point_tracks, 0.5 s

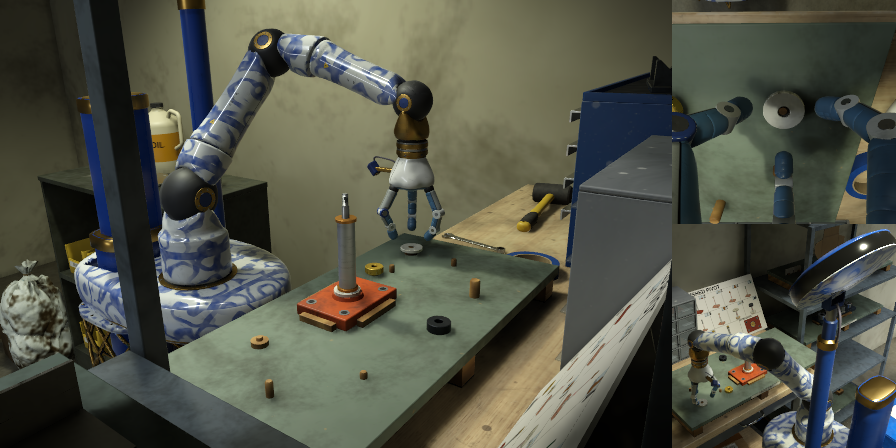R 149 12 1131, 3 95 31, 93 -14 33, 60, tips 0 -38 146, 33 19 147, -33 19 147. Base. Camera 477, -3 -95 -31
0: (410.9, 169.6, 1.094)
1: (392.1, 231.8, 1.118)
2: (428.0, 226.1, 1.144)
3: (0.000, -0.038, 0.146)
4: (0.033, 0.019, 0.147)
5: (-0.033, 0.019, 0.147)
base: (0.000, 0.000, 0.000)

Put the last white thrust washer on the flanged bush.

0: (411.8, 183.6, 1.102)
1: (394.3, 244.8, 1.126)
2: (427.6, 239.2, 1.151)
3: (0.000, -0.036, 0.147)
4: (0.031, 0.018, 0.147)
5: (-0.031, 0.018, 0.147)
